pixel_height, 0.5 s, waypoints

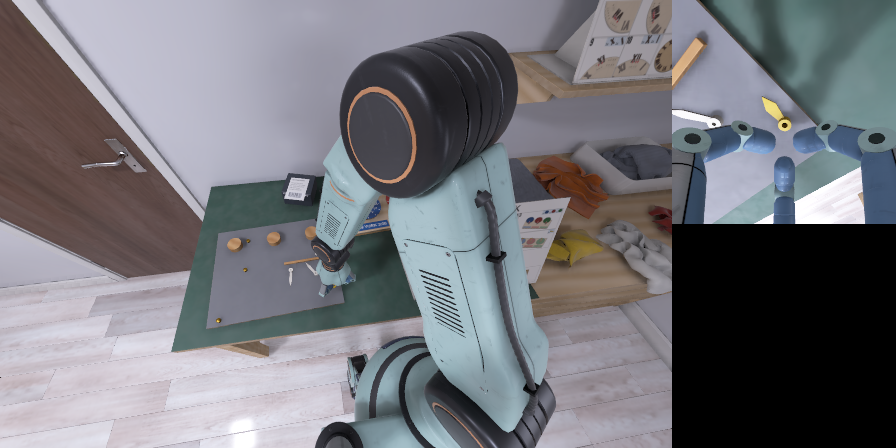R -8 685 246, 0 100 0, 46 0 -89, 18, tips 0 -17 132, 15 9 132, -15 9 132. Base. Head -7 56. Camera 734, 0 83 56, 100 0 0

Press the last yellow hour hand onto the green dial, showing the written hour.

R333283026500501500499t500500500i500499500m500500500 B500500500
